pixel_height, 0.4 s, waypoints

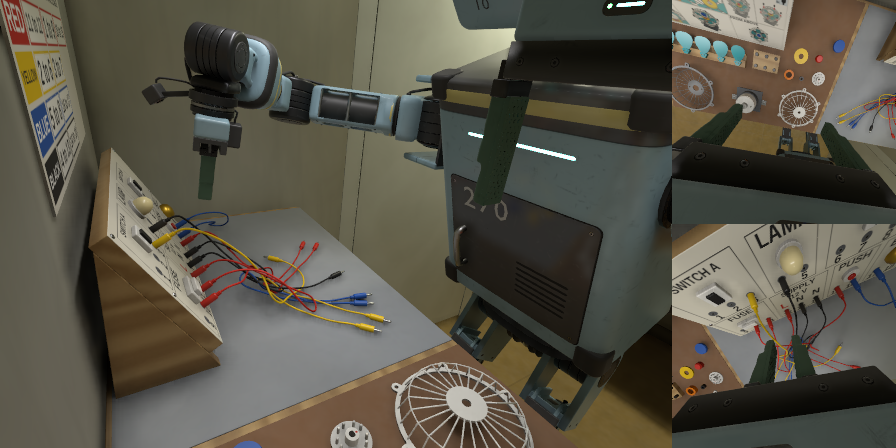R -201 200 558, -15 99 -5, -31 0 95, 22. L 147 72 194, 0 100 0, -48 0 88, 110. Base. Camera 441, 3 41 91, 100 -7 0

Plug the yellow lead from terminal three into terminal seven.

R260203171498550519500 L572215369500500500500 B500500500
